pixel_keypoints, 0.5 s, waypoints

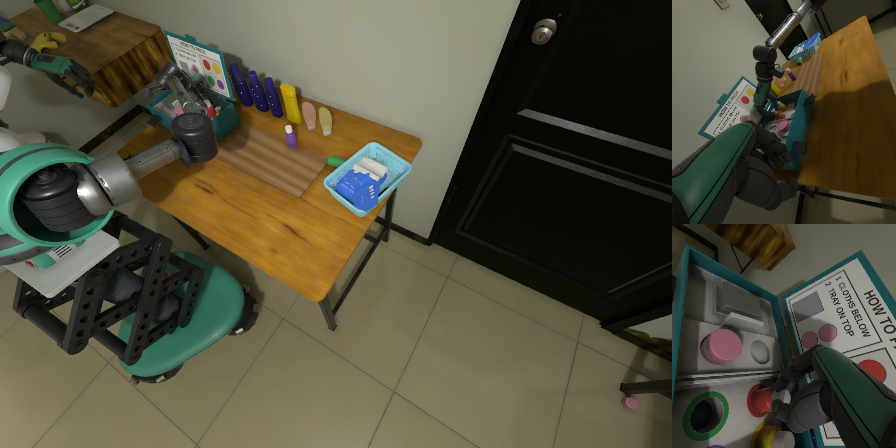R -490 -452 1149, 28 39 88, -28 -84 46, 11, tips 15 33 124, 23 56 124, 6 63 126, -10 43 56, -22 42 51. L -851 -442 1044, 24 49 84, -97 14 19, 22, tips 15 -29 125, 21 -65 125, 4 -65 126, -13 -66 122, -28 -68 109. Base. Camera 1528, -7 -51 -86

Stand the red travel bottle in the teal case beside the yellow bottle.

R347282508369323510369318505t499508498i500501500m501490496r500500500l501500501 L213253500243306501255301499t500500500i500500500m500500500r500500500l500500500 B500501500
